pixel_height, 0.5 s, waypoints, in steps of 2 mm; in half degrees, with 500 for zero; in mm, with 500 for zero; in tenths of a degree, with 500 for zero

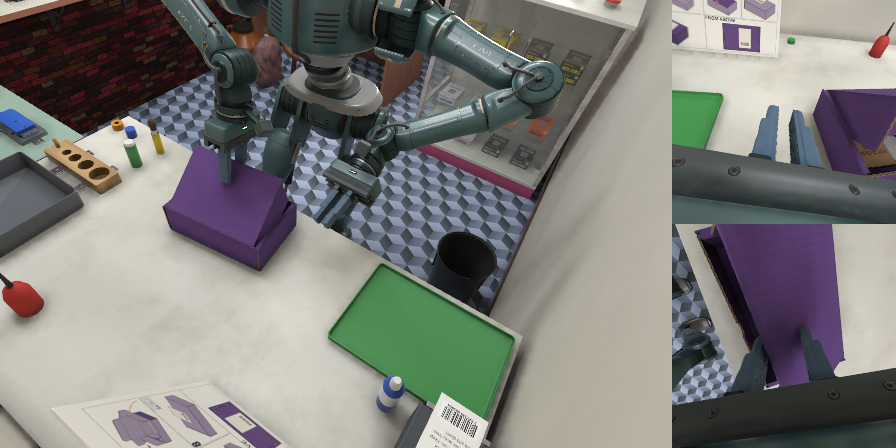R -167 551 620, -9 98 -17, -46 -20 -86, 35. L 22 576 527, -56 36 -74, -77 11 63, 14. Base. Camera 1495, 6 74 67, 100 -8 0

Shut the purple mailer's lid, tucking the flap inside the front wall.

R235174466489500506499 L323223469511541465500 B500500500
